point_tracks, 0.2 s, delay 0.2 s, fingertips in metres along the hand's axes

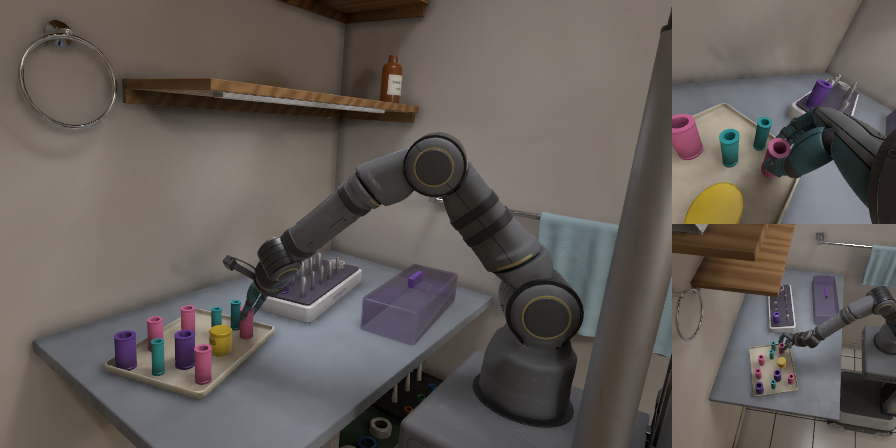R -186 184 933, -51 82 28, 18 -21 96, 25, tips 13 19 105, 18 56 106, 3 58 105. Base. Camera 466, 6 -97 -23
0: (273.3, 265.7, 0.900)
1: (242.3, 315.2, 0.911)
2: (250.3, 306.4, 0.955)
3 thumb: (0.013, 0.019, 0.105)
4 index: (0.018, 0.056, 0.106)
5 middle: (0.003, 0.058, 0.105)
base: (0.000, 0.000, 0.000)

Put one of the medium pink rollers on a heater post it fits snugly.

0: (273.2, 267.7, 0.901)
1: (243.9, 315.4, 0.920)
2: (248.9, 309.9, 0.947)
3 thumb: (0.013, 0.027, 0.103)
4 index: (0.018, 0.050, 0.105)
5 middle: (0.003, 0.055, 0.105)
